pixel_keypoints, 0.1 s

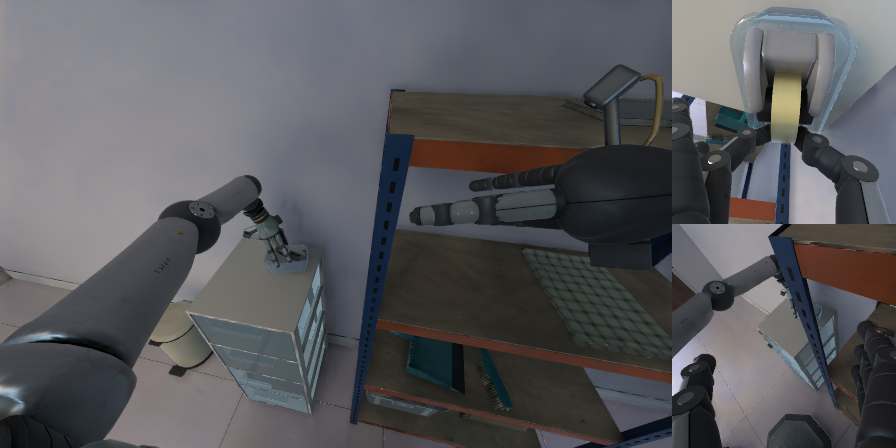R 146 -19 272, -63 3 77, 76 -15 63, 126, tips 0 -75 145, 23 74 147, 0 74 147, -23 74 147. L -194 84 886, 41 71 58, -10 -59 80, 12, tips 0 15 144, 23 -89 140, 0 -14 146, -23 -80 145. Camera 719, 0 -79 -61

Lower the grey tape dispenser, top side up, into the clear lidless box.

R784454504 L430499501449530496448536506t500486493i500499500m500523489r500500500
